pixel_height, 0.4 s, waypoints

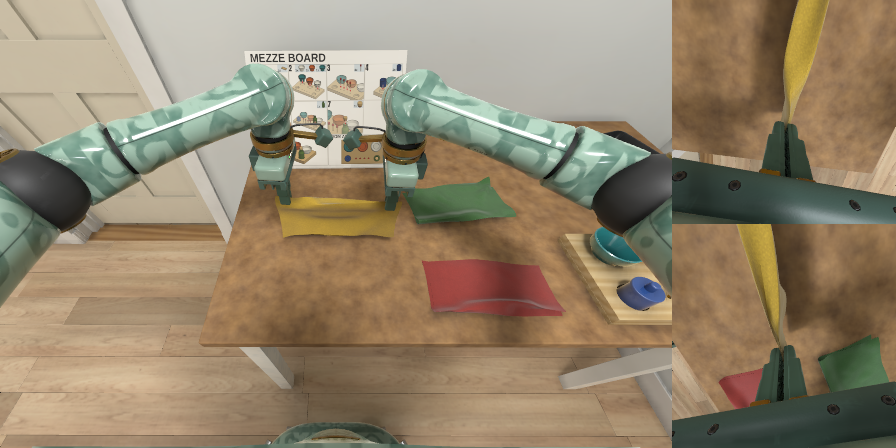R 110 408 378, 1 100 -1, 6 1 100, 3. L -103 407 393, 1 100 0, -7 0 -100, 2. Base. Head 0 52. Camera 544, 0 78 62, 100 0 0

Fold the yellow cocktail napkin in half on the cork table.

R390198140500500500502 L285193141500500501502 B500500500
